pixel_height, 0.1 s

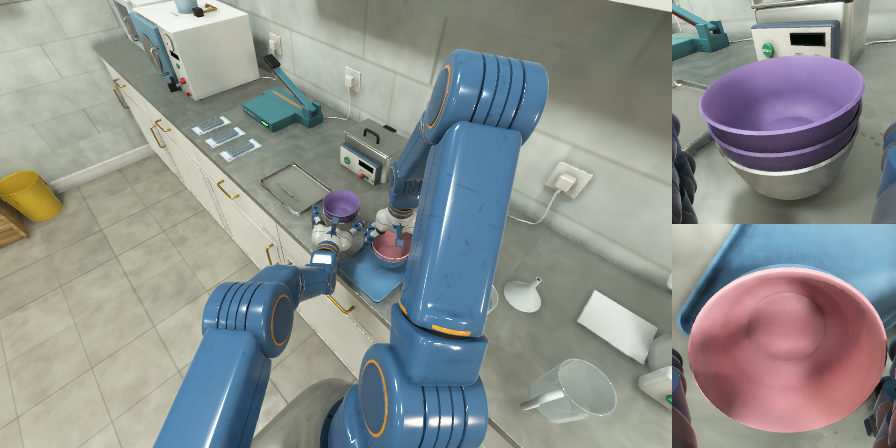R 152 635 489, 0 100 0, -99 0 17, 115, tips 0 -72 116, 16 70 117, -15 70 117. L 5 651 576, 21 12 97, 97 8 -22, 115, tips 0 71 116, 15 -70 118, -15 -69 118. Camera 720, 0 76 65, 100 0 0

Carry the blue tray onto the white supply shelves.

R392239085t500501501i500500500m500500500 L337218068t500499500i500500500m500500500
